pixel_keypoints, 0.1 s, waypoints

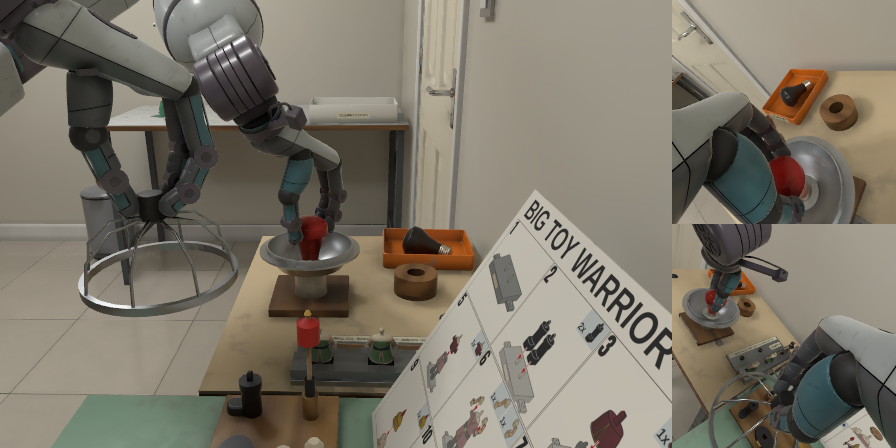R -170 -28 505, 1 94 35, 89 -17 41, 14, tips 21 39 153, 30 74 155, 6 73 155. L -37 2 839, -1 94 35, -62 27 -74, 47, tips 22 -23 153, 30 -90 155, 6 -91 154. Camera 416, -1 -94 -34

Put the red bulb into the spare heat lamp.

R296249501303455506325450495t502514496i500490497m500496498 L473385502460506512488495489t501484497i500512498m500506499
